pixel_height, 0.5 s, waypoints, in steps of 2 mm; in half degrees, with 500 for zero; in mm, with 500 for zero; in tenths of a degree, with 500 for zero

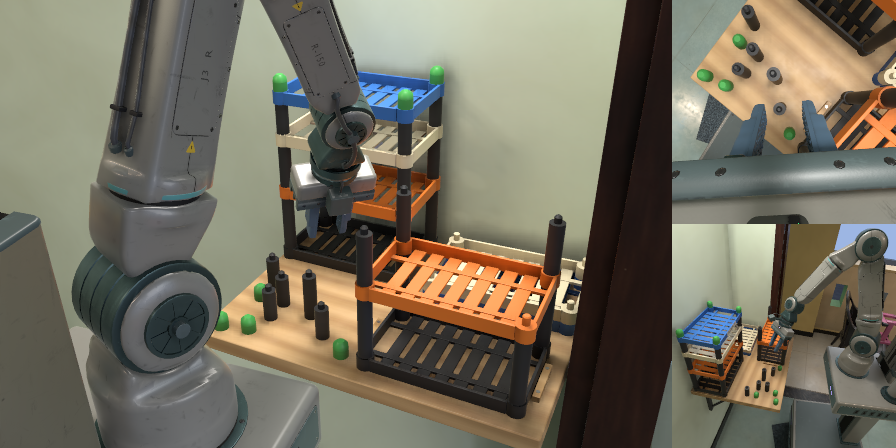R -28 514 949, -12 92 38, 96 0 29, 35. Base. Camera 1473, -1 47 88, 100 3 0

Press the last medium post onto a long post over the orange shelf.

R310263437494508498500 B500500500
